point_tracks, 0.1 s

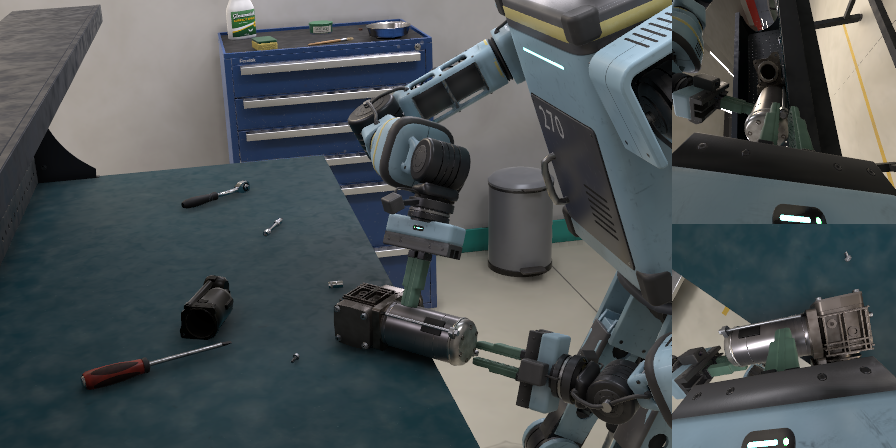R 112 113 1458, -22 98 -2, -82 -17 55, 0. L 222 196 1455, -81 -17 56, -17 98 6, 14. Base. Camera 697, -5 -94 -34
0: (426.6, 220.3, 1.460)
1: (415.2, 299.5, 1.453)
2: (403.8, 296.7, 1.464)
10: (557.8, 374.0, 1.388)
11: (480.8, 364.1, 1.456)
12: (484.8, 342.3, 1.454)
base: (0.000, 0.000, 0.000)

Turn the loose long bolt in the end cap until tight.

0: (426.2, 227.0, 1.463)
1: (415.4, 306.2, 1.456)
2: (404.0, 303.3, 1.467)
10: (557.1, 374.6, 1.388)
11: (480.5, 360.5, 1.454)
12: (483.9, 347.6, 1.456)
